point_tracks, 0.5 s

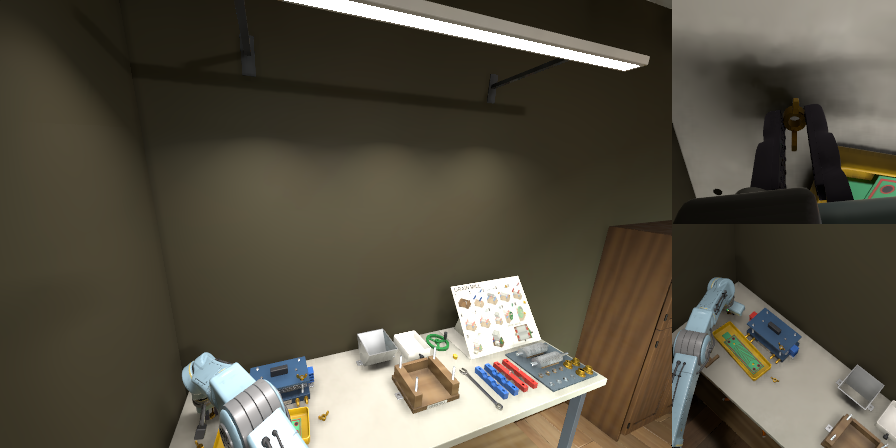R -402 603 723, -10 92 37, 85 -11 52, 15. Base. Camera 773, 0 -98 -21
0: (204.1, 388.3, 0.679)
1: (202.1, 416.0, 0.715)
2: (214.4, 410.1, 0.732)
base: (0.000, 0.000, 0.000)

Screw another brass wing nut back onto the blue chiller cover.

0: (230.4, 355.0, 0.723)
1: (229.4, 381.7, 0.762)
2: (235.9, 378.8, 0.772)
